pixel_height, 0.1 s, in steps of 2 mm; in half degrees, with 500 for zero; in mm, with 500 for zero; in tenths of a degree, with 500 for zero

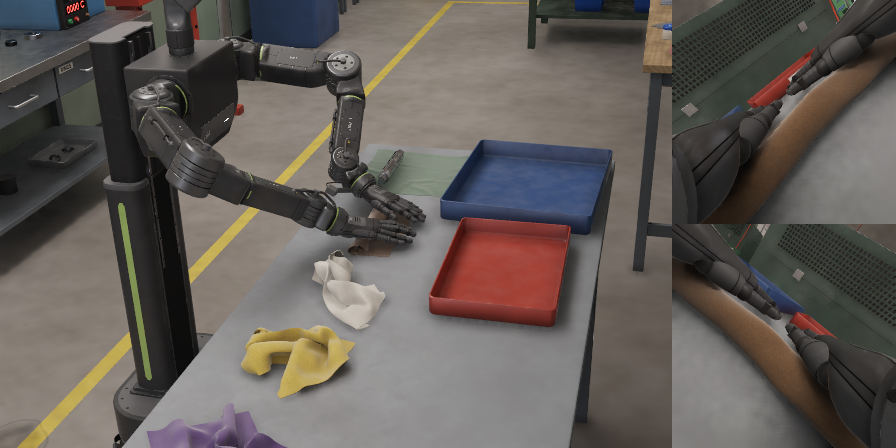R 47 960 1884, 35 93 12, 94 -35 -3, 25, tips 47 87 62, 22 120 81, 3 129 85, -15 119 85, -34 103 72. L 80 960 1981, 21 93 -30, -77 35 53, 25, tips 47 -87 63, 23 -120 81, 3 -129 86, -15 -122 82, -34 -103 72. Base. Camera 1757, -2 43 90, 100 5 0

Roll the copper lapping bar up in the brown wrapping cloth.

R371248402500500500499t499500500i500499501m500500500r500502497l500501499 L383229402500500500499t501500500i500500500m500500500r500500500l500500500 B500500500
